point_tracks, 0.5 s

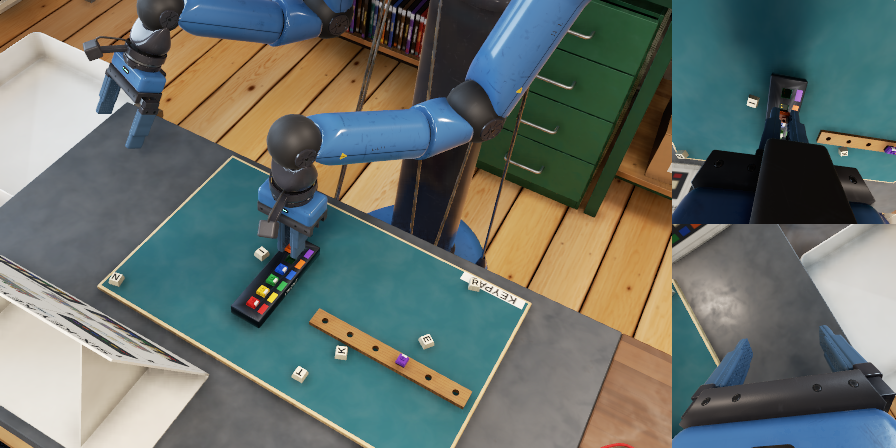R -376 -174 1331, -43 77 48, -62 -63 46, 94. L -71 32 1213, -6 65 76, 85 43 -30, 14. Base. Camera 1015, 6 -65 -76
0: (140.1, 63.2, 1.274)
1: (135.5, 142.1, 1.305)
2: (103.1, 104.6, 1.357)
10: (291.8, 192.1, 1.122)
11: (299.3, 248.2, 1.208)
12: (281.6, 238.8, 1.218)
base: (0.000, 0.000, 0.000)

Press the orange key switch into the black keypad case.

0: (139.9, 63.3, 1.274)
1: (135.4, 142.2, 1.305)
2: (103.0, 104.7, 1.358)
10: (291.9, 194.7, 1.127)
11: (295.5, 248.5, 1.215)
12: (285.1, 243.0, 1.221)
